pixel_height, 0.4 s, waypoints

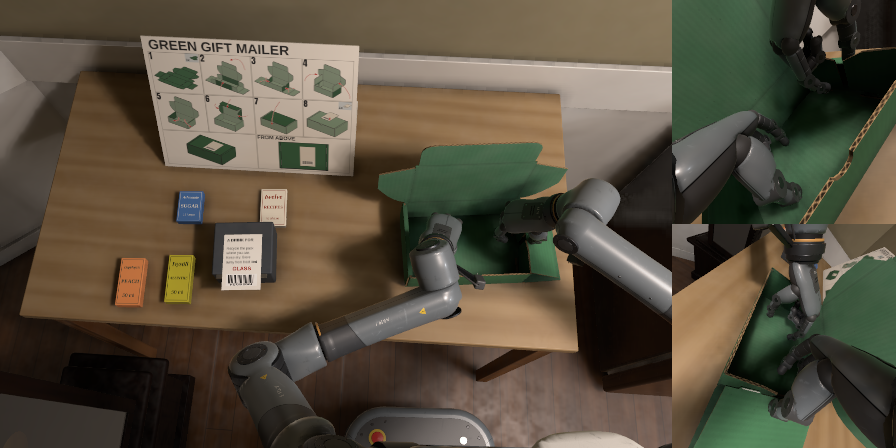R 351 1155 397, 19 98 1, -94 18 29, 22, tips 16 19 123, 26 72 125, 6 44 75, -13 40 67. L 204 1195 390, 1 100 0, -31 1 -95, 37, tips 15 -9 123, 27 -81 124, 6 -44 73, -13 -40 65. Base. Camera 1213, -1 94 35, 100 2 0

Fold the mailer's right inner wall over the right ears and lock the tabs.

R522229090500500500499t501500500i500496500m500500500r500500500 L440248004502499500497t502497500i499500500m500500500r500500499 B500500500
